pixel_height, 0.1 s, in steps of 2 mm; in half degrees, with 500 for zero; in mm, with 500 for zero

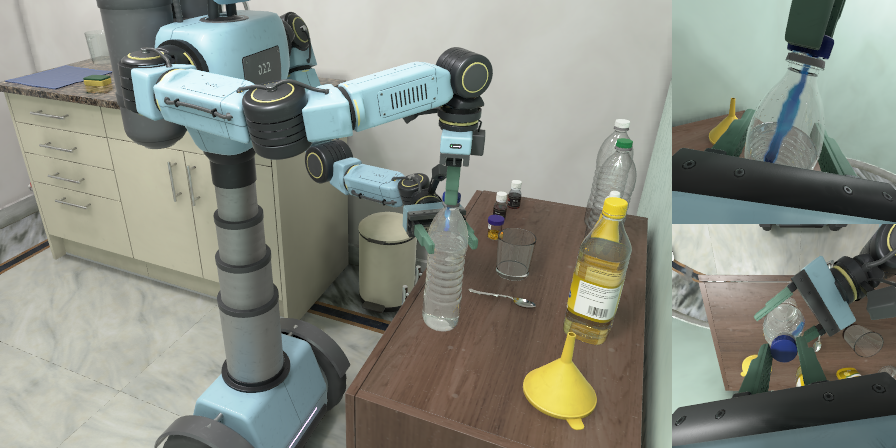R 193 424 901, -1 100 1, 23 0 97, 31. L 196 516 883, 18 1 -98, -98 -1 -18, 70. Camera 1505, -1 47 88, 100 2 0

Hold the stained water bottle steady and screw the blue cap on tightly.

R451192541500551501495 L450243495500500500497
